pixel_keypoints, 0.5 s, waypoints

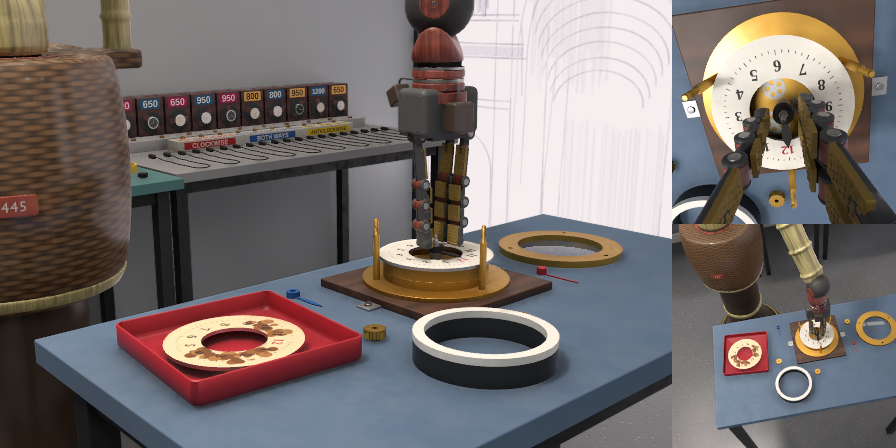R 128 7 1068, 2 97 23, 82 -14 56, 27. Camera 334, -1 -97 -23

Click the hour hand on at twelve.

R599375501592518508604514494
